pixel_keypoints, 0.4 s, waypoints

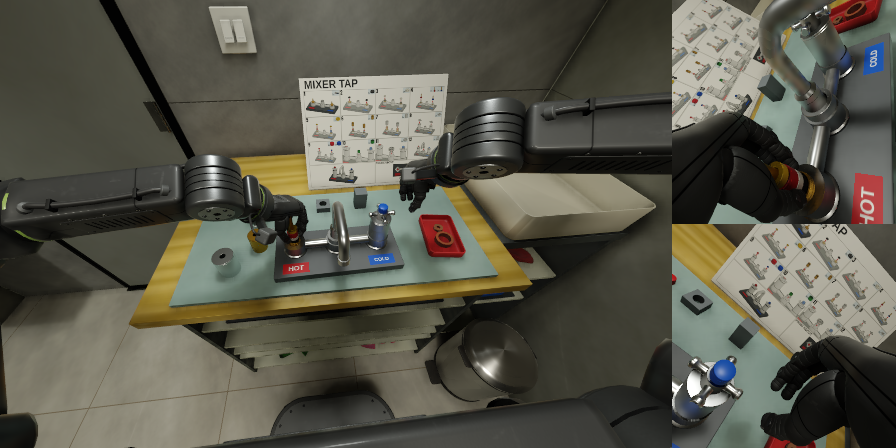R 147 -45 446, 0 67 74, -9 -74 67, 20, tips 13 23 105, 20 56 105, 5 56 105, -8 34 55, -18 33 50. L -88 21 469, 0 67 74, -62 59 -53, 15, tips 12 -23 105, 19 -50 105, 5 -51 105, -8 -36 47, -18 -35 43. Base. Head -6 48. Camera 445, 0 -67 -74

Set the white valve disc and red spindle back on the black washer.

R591382501576475500569455500t500500500i500500500m500500500r500500500l500500500 L448447500450522496464504503t500503500i501498500m500497500r500500500l500500500
